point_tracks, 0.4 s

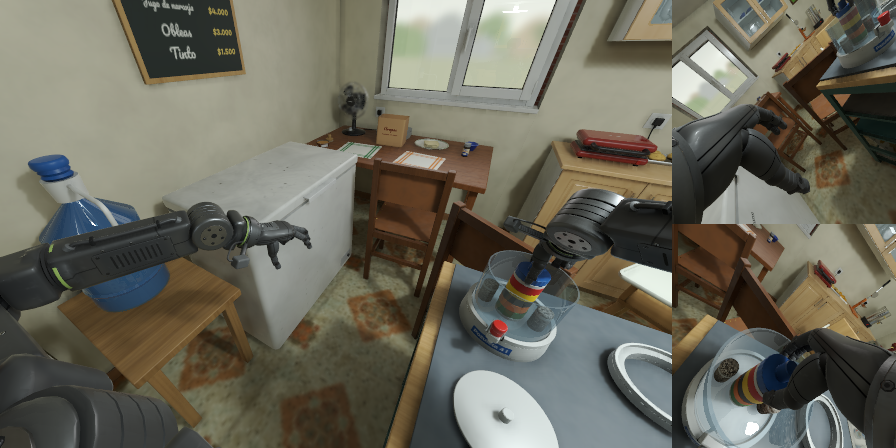R 398 96 501, 0 81 58, 70 -41 58, 46, tips 13 9 104, 20 68 105, 5 68 105, -9 36 47, -18 35 43. L -102 71 587, 25 67 70, -77 58 -28, 72, tips 12 3 104, 20 -81 105, 5 -82 105, -9 -34 55, -18 -33 50. Base. Head 30 35. Camera 558, 0 -81 -58
0: (565.0, 221.7, 0.431)
1: (528.8, 279.4, 0.482)
2: (536.7, 262.2, 0.520)
3: (0.013, 0.009, 0.104)
4: (0.020, 0.068, 0.105)
5: (0.005, 0.068, 0.105)
6: (-0.009, 0.036, 0.047)
7: (-0.018, 0.035, 0.043)
10: (270.0, 218.4, 0.504)
11: (275.5, 265.3, 0.575)
12: (307.4, 241.5, 0.600)
13: (0.012, 0.003, 0.104)
14: (0.020, -0.081, 0.105)
15: (0.005, -0.082, 0.105)
16: (-0.009, -0.034, 0.055)
17: (-0.018, -0.033, 0.050)
base: (0.000, 0.000, 0.000)
head: (0.520, 0.618)

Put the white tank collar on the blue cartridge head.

0: (562.9, 222.3, 0.433)
1: (524.2, 275.8, 0.491)
2: (537.6, 266.2, 0.513)
3: (0.015, 0.034, 0.100)
4: (0.019, 0.055, 0.103)
5: (0.004, 0.054, 0.101)
6: (-0.009, 0.035, 0.047)
10: (270.0, 218.4, 0.504)
11: (275.6, 265.3, 0.575)
12: (307.5, 241.5, 0.600)
head: (0.519, 0.619)
